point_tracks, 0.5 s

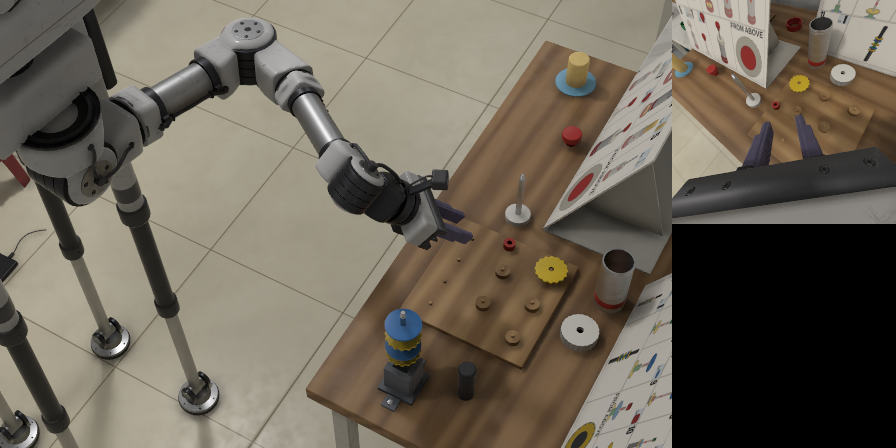R 194 4 1746, 74 26 62, 23 76 -60, 32. Camera 1528, -5 -61 -79
0: (404.8, 204.7, 1.672)
1: (453.4, 212.9, 1.762)
2: (463.4, 238.1, 1.730)

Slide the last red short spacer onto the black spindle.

0: (456.6, 216.0, 1.724)
1: (492.5, 215.6, 1.825)
2: (509.7, 237.6, 1.796)
